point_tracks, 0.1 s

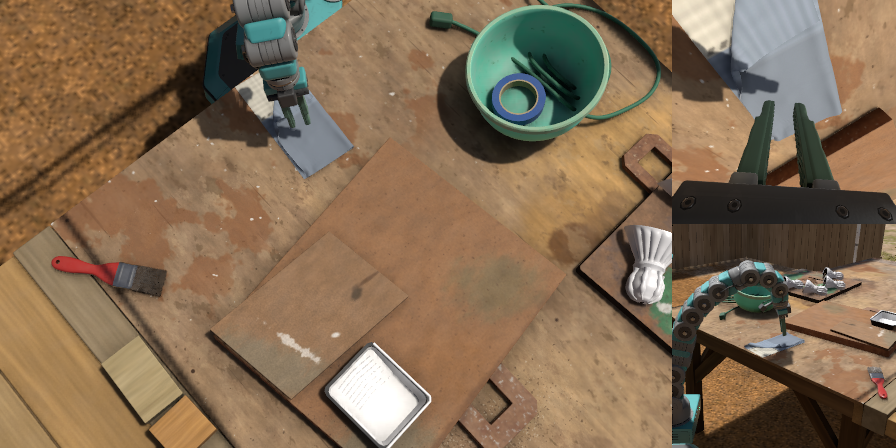R -76 -213 1531, 17 46 87, 98 -18 -10, 20. Camera 2256, 6 -31 -95
0: (284.7, 82.5, 1.426)
1: (288.7, 120.7, 1.533)
2: (307.6, 117.0, 1.529)

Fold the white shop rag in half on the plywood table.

0: (290.4, 73.6, 1.432)
1: (289.3, 109.4, 1.542)
2: (309.7, 110.7, 1.535)
